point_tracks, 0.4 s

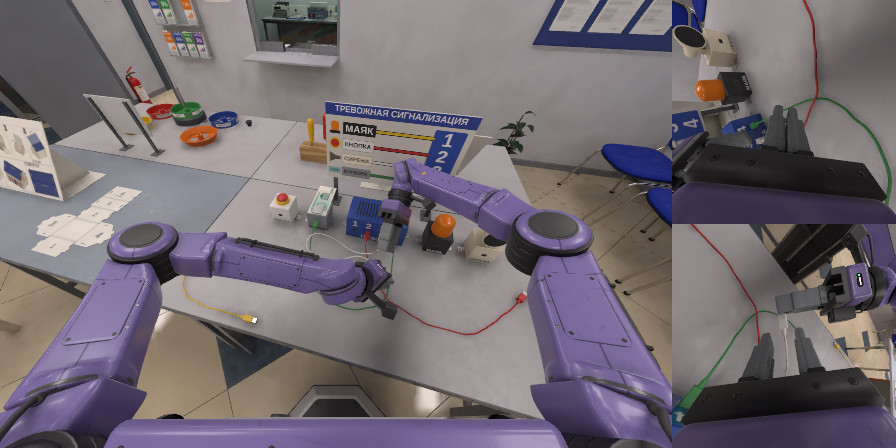R 137 63 611, -28 96 -3, -61 -20 -77, 32. L 131 150 588, 61 20 76, -61 73 30, 7. Base. Head 0 49. Camera 1455, 0 -66 -75
0: (397.2, 203.9, 0.615)
1: (389.4, 247.2, 0.631)
2: (381.0, 244.8, 0.592)
10: (361.1, 279.9, 0.496)
11: (381.6, 283.6, 0.592)
12: (388.6, 276.9, 0.584)
base: (0.000, 0.000, 0.000)
head: (0.000, 0.851)

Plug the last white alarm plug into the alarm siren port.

0: (396.1, 208.6, 0.615)
1: (387.9, 251.6, 0.630)
2: (380.0, 249.6, 0.593)
10: (361.2, 279.8, 0.496)
11: (382.5, 282.8, 0.591)
12: (387.8, 277.7, 0.585)
head: (0.001, 0.850)
